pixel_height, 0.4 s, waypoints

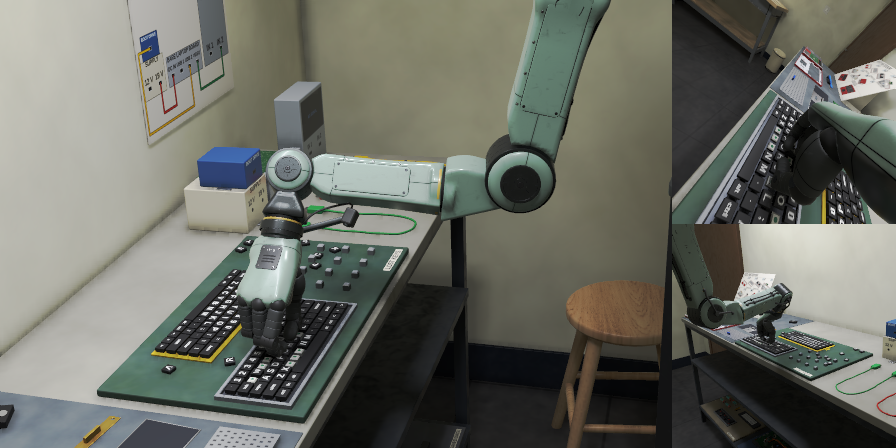R -129 762 1344, 0 100 0, -35 0 -94, 5, tips 22 38 128, 24 73 129, 8 52 88, -13 48 78. Camera 782, -3 39 92, 100 7 0

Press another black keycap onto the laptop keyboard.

R284350016500500500501t500500501i499501501m500500500r500500502
